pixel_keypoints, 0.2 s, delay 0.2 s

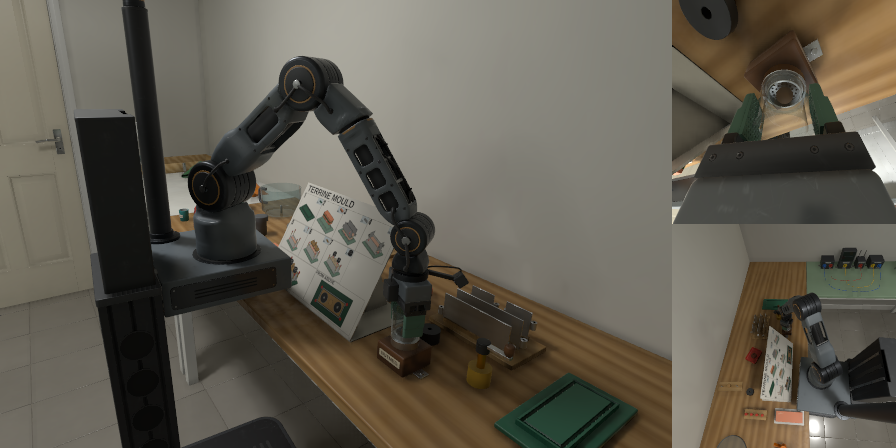R 141 197 854, -2 95 31, 21 31 -93, 57. Base. Camera 1364, 2 -95 -31

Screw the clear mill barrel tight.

R573562500561626509577663489 B500500500
